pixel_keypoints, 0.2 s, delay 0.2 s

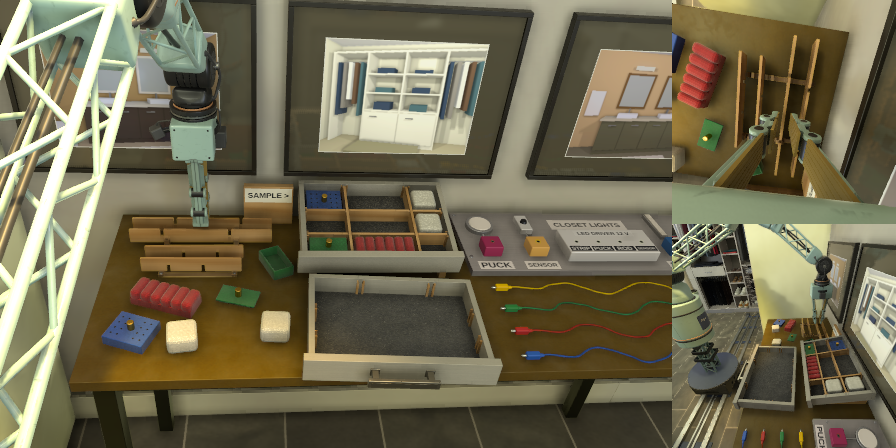R -295 -25 1341, -7 81 59, -9 -59 80, 22. Camera 1633, 7 -81 -58

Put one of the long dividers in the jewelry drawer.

R362428513
